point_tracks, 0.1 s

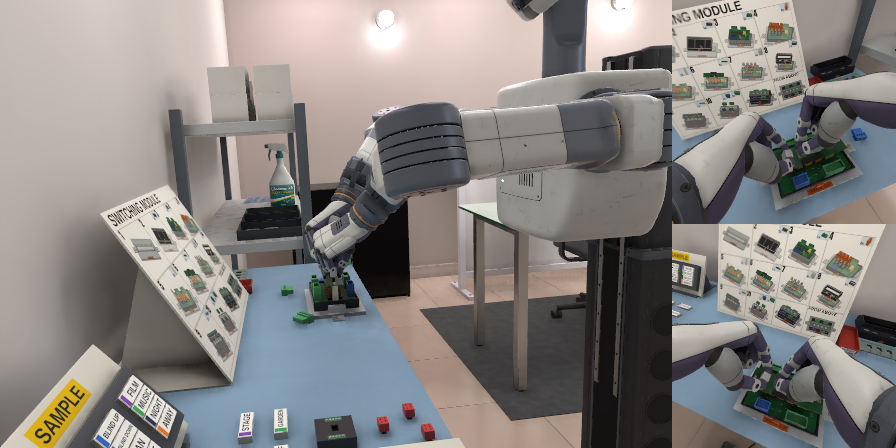R -13 80 1031, 18 93 -33, -98 15 -11, 0, tips 16 40 125, 17 50 125, 6 44 67, -10 42 59, -22 41 54. L -5 91 1001, 1 80 60, 99 -10 11, 1, tips 15 -36 124, 16 -59 125, 7 -45 64, -10 -41 57, -21 -40 52. Base. Camera 351, -6 -98 -18
0: (318.7, 208.6, 1.070)
1: (333.4, 260.9, 1.032)
2: (323.9, 262.5, 1.029)
3: (0.016, 0.040, 0.125)
4: (0.017, 0.050, 0.125)
5: (0.006, 0.044, 0.067)
6: (-0.010, 0.042, 0.059)
7: (-0.022, 0.041, 0.054)
10: (331.4, 220.2, 0.929)
11: (337.7, 267.5, 1.003)
12: (327.4, 268.6, 1.000)
13: (0.015, -0.036, 0.124)
14: (0.016, -0.059, 0.125)
15: (0.007, -0.045, 0.064)
16: (-0.010, -0.041, 0.057)
17: (-0.021, -0.040, 0.052)
base: (0.000, 0.000, 0.000)

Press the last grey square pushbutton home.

0: (319.0, 213.7, 1.071)
1: (334.0, 266.2, 1.033)
2: (324.5, 267.9, 1.031)
3: (0.016, 0.049, 0.122)
4: (0.018, 0.044, 0.123)
7: (-0.021, 0.041, 0.054)
10: (329.4, 225.6, 0.916)
11: (336.4, 267.9, 1.000)
12: (326.6, 269.2, 0.998)
13: (0.016, -0.046, 0.121)
14: (0.018, -0.048, 0.121)
15: (0.007, -0.044, 0.064)
17: (-0.021, -0.041, 0.052)
